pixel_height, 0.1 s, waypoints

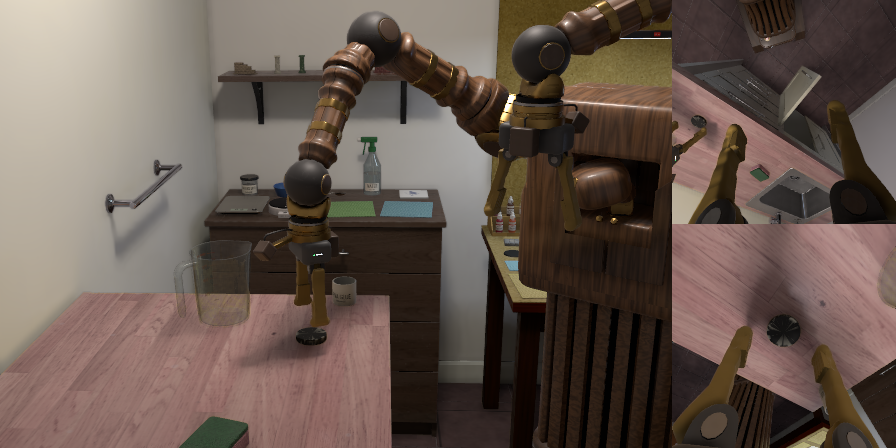R -48 489 1148, 0 100 0, -34 0 94, 76. L 259 286 978, 0 100 0, 78 0 -63, 100. Camera 546, 0 29 96, 100 1 0

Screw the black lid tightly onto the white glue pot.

R310311047 L530212261500500500500
